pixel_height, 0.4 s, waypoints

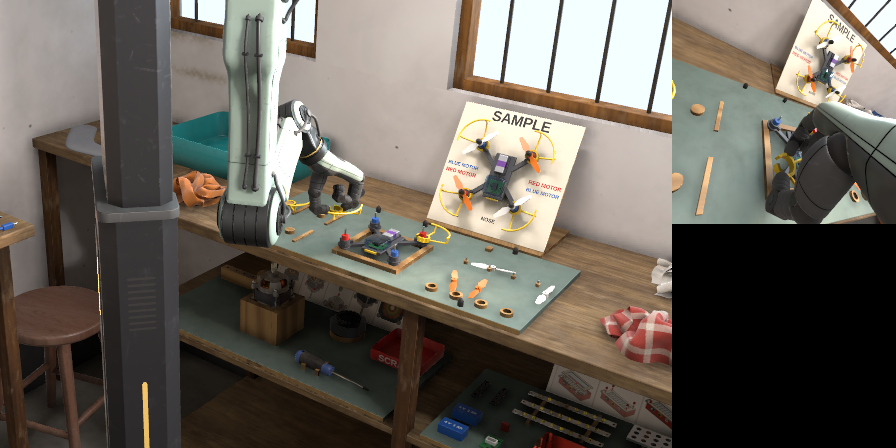R 41 745 1787, 2 100 2, 89 -2 45, 14, tips 23 33 128, 23 79 130, 8 53 77, -13 50 68. Base. Camera 838, 2 40 92, 100 -6 0

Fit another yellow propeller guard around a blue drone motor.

R373226092499533500486t500503498i501496498m500500500r500500499 B500500500
